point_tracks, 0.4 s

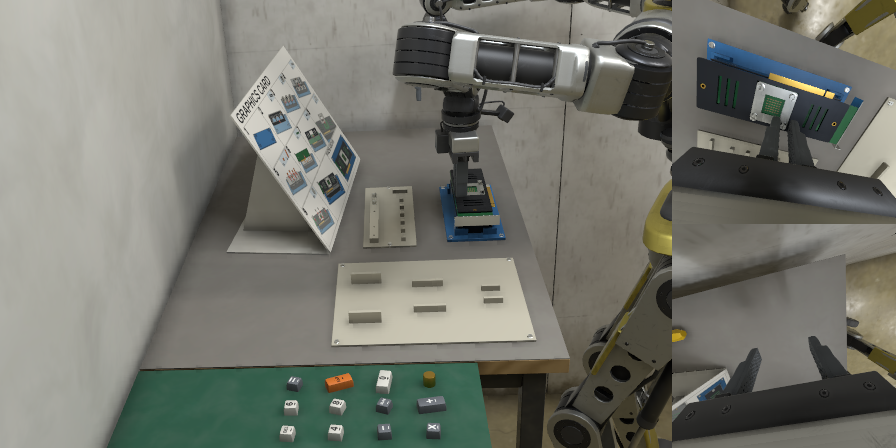R 224 -291 1833, 6 89 46, 100 -4 -7, 67. L 231 -68 1525, 6 88 46, 2 46 -89, 13. Base. Camera 722, -7 -89 -46
0: (434.8, 39.7, 1.778)
1: (415.8, 93.8, 1.836)
2: (454.8, 91.9, 1.830)
10: (459.8, 125.9, 1.470)
11: (460.9, 190.3, 1.511)
12: (458.1, 182.9, 1.540)
base: (0.000, 0.000, 0.000)

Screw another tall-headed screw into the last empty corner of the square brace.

0: (434.8, 39.5, 1.778)
1: (415.8, 93.6, 1.836)
2: (454.8, 91.7, 1.830)
10: (460.4, 125.9, 1.470)
11: (467.4, 188.6, 1.516)
12: (452.0, 184.8, 1.534)
